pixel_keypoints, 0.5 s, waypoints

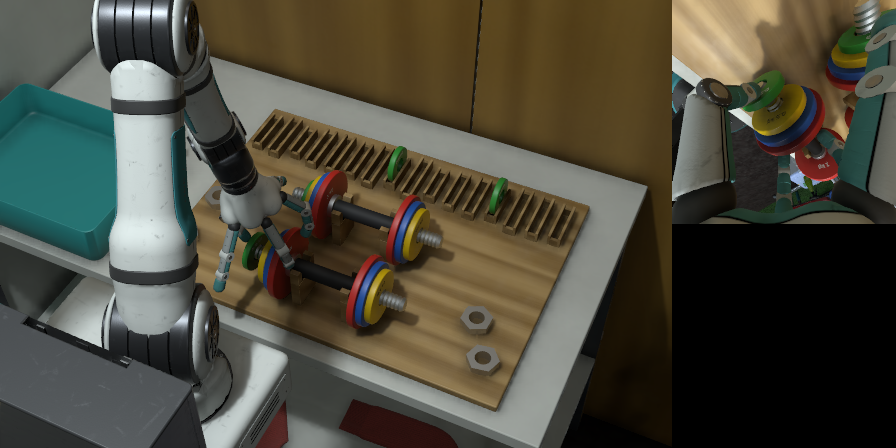R -104 28 1666, 28 62 73, 87 16 -47, 93, tips 0 -54 147, 112 -36 130, 32 44 147, -32 45 147, -113 -37 129. Base. Camera 1354, -3 -69 -73

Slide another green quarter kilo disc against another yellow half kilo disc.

R429467495424527497484545495t500500500i500500500m500500500r500500500l501500501 B500500500
